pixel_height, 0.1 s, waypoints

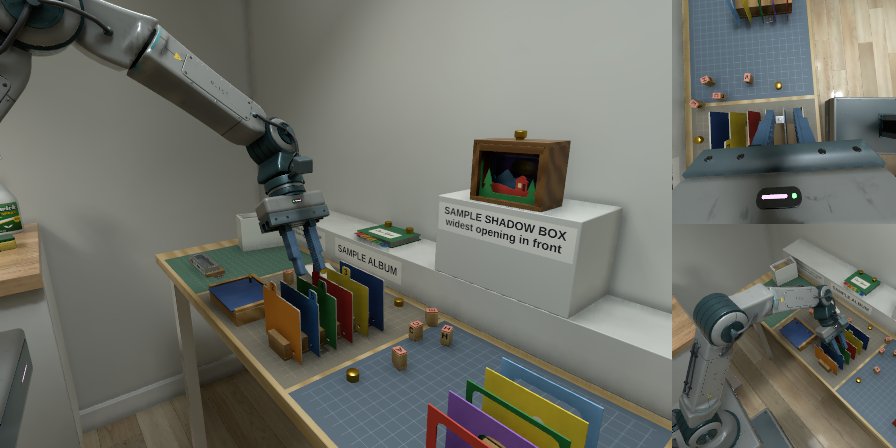R -48 240 619, 29 87 -39, -80 0 -59, 26. Base. Camera 408, 0 26 96, 100 2 0

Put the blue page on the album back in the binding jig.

R309274152500501500500 B500500500
